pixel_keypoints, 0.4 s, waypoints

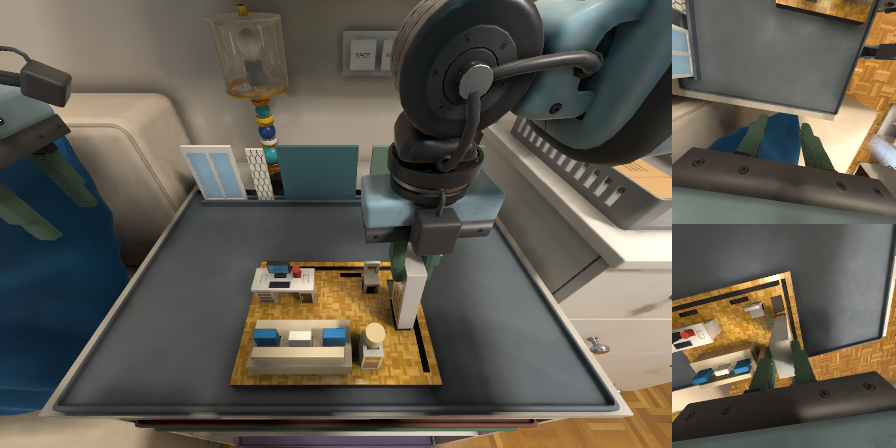R 89 53 291, 9 73 68, 100 -7 -6, 22. L -321 -13 287, 1 70 72, -5 71 -70, 45. Base. Head 0 45. Camera 390, 0 -71 -71

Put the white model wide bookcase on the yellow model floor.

R588448522557571515588569516 B500500500
